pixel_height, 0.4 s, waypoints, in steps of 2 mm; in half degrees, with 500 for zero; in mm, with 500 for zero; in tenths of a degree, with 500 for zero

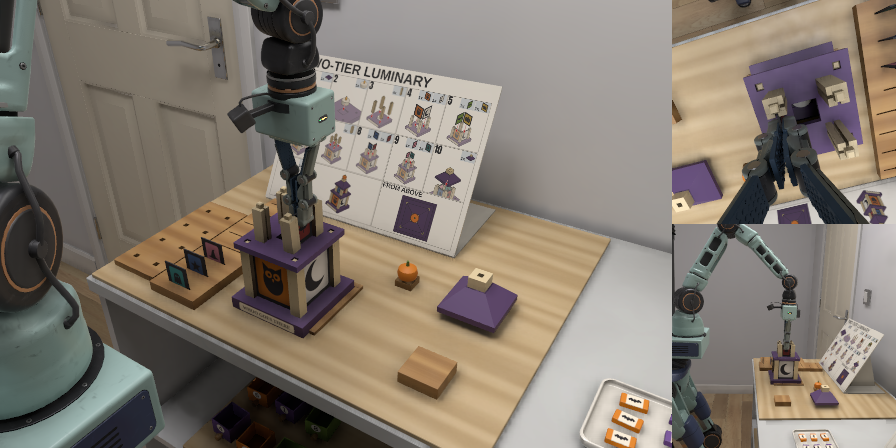R -63 465 791, 0 100 0, -82 0 58, 1. Base. Camera 1447, -1 53 85, 100 3 0

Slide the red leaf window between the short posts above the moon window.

R300211491501500501511 B500500500
